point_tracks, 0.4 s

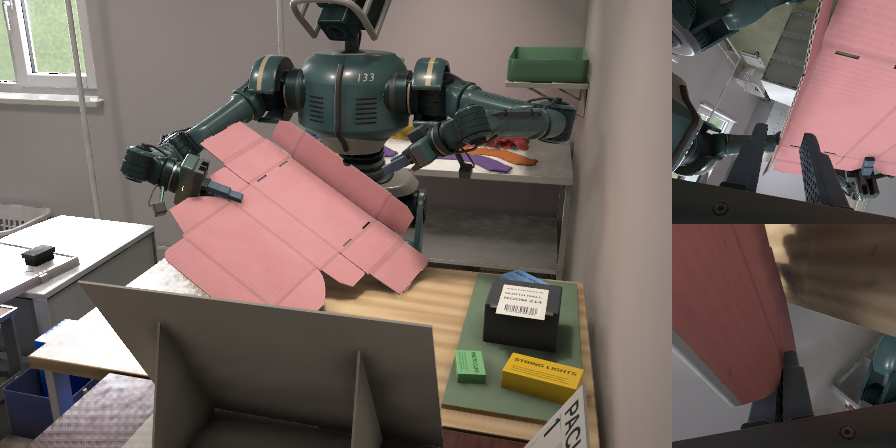R -205 -51 1387, 94 34 9, -31 66 69, 2. L 121 -124 1423, -67 31 68, -52 45 -72, 30. Base. Camera 594, -2 -94 -34
0: (179.4, 177.9, 1.376)
1: (236.3, 194.3, 1.379)
2: (234.1, 201.7, 1.394)
10: (436.0, 141.8, 1.342)
11: (386.7, 168.9, 1.405)
12: (397.6, 159.5, 1.441)
base: (0.000, 0.000, 0.000)

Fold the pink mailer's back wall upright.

0: (177.2, 189.3, 1.368)
1: (234.4, 206.9, 1.379)
2: (231.1, 215.5, 1.385)
10: (441.8, 156.3, 1.356)
11: (396.1, 185.5, 1.424)
12: (406.6, 174.5, 1.459)
